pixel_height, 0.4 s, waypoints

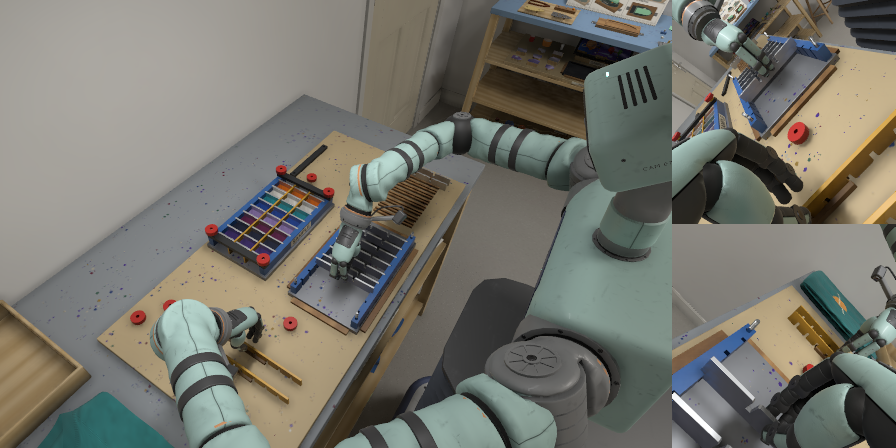R 53 719 524, 2 100 0, -54 1 -84, 0, tips 12 33 104, 20 45 105, 5 45 105. L -127 728 368, 0 100 0, -54 0 -84, 11, tips 12 -27 105, 20 -51 105, 6 -51 105. Base. Camera 784, 4 73 68, 100 -5 0

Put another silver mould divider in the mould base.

R342276048498500502500t501510496i499494498m500496498 L247340056500500500501t500500500i500500500m500500500 B500500500
